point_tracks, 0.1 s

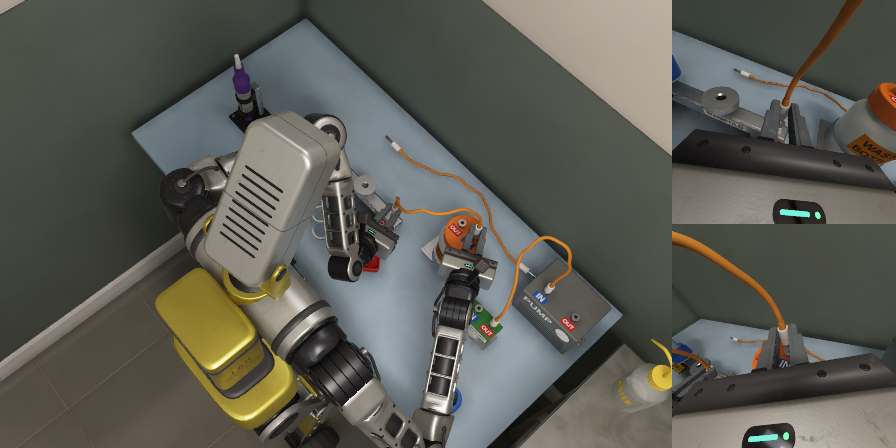R 305 17 1498, 33 -77 55, 94 30 -14, 13. L 132 -29 1618, 54 -58 61, 82 51 -24, 13. Base. Camera 2343, 0 -42 -91
0: (463.9, 276.3, 1.433)
1: (468.9, 228.7, 1.501)
2: (483.8, 233.4, 1.496)
10: (365.3, 241.2, 1.545)
11: (397.7, 214.1, 1.615)
12: (385.6, 206.7, 1.622)
base: (0.000, 0.000, 0.000)

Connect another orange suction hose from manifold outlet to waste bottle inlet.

0: (463.0, 278.0, 1.444)
1: (470.7, 231.9, 1.512)
2: (479.8, 234.8, 1.509)
10: (365.2, 243.1, 1.556)
11: (394.9, 214.9, 1.627)
12: (387.5, 210.5, 1.632)
